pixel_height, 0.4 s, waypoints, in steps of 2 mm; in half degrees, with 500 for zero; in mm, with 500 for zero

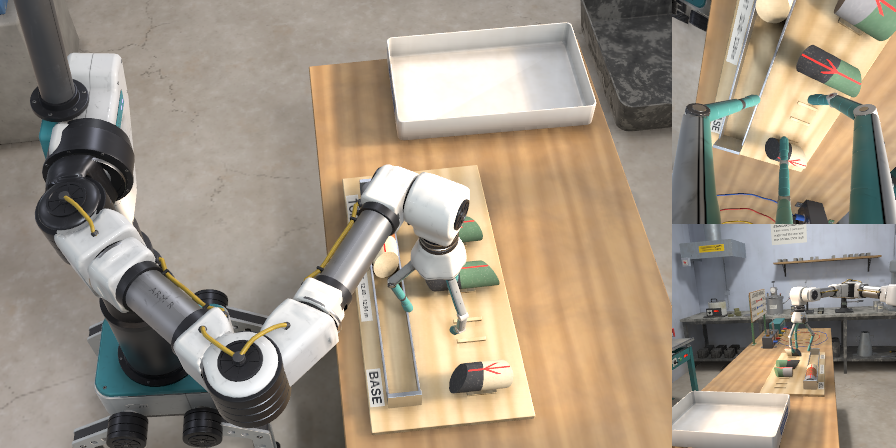R 96 1336 803, 3 100 3, 100 -3 -3, 83, tips 0 -48 200, 41 24 200, -42 24 200. Camera 2228, -5 80 59, 100 6 0

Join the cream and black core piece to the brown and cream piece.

R475355446496443502500t500500500i500500500m500499500
